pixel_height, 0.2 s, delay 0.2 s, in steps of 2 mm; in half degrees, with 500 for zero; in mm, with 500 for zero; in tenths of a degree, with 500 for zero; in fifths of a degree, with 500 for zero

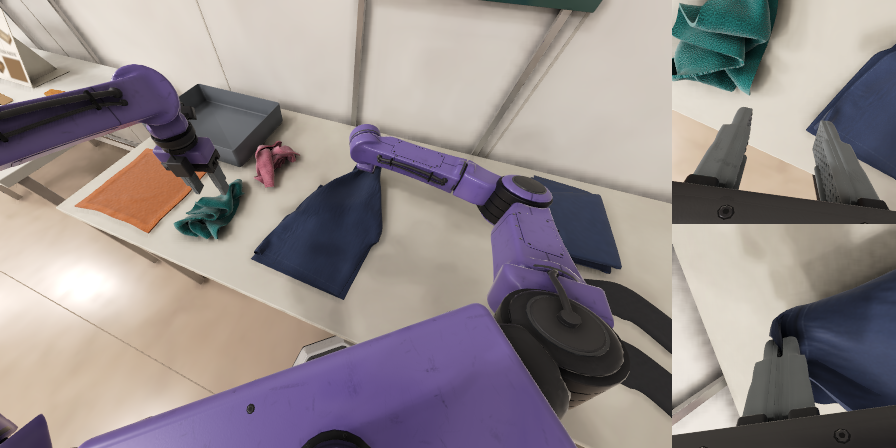R 124 528 586, 25 78 58, -30 63 -72, 2. L -294 402 361, 0 100 0, 100 0 -5, 51. Base. Head -17 57. Camera 1414, 0 84 54, 100 0 0

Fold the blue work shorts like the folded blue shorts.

R372163439502499499498 L210186506 B500500500
